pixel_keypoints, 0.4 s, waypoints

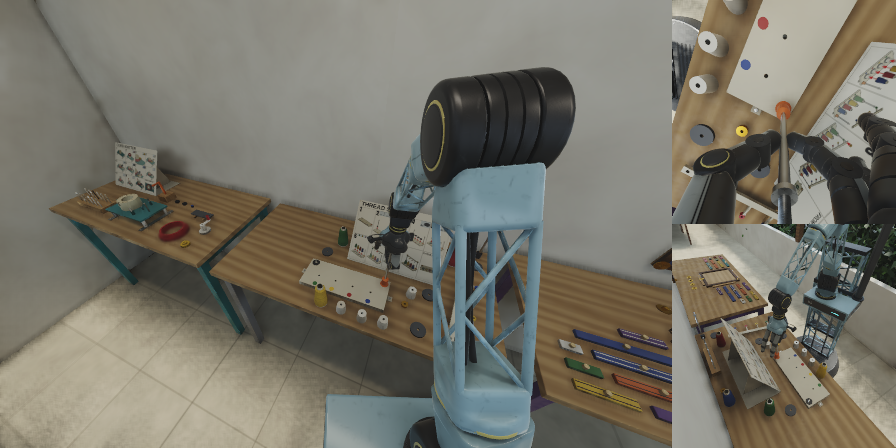R 213 153 894, 0 77 64, -7 -64 76, 3, tips 0 -15 175, 30 95 176, 0 12 177, -30 95 176. Base. Camera 828, 0 -77 -64

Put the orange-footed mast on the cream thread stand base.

R556524501551557506552554494t500525487i500500500m500463477r500500500 B500500500
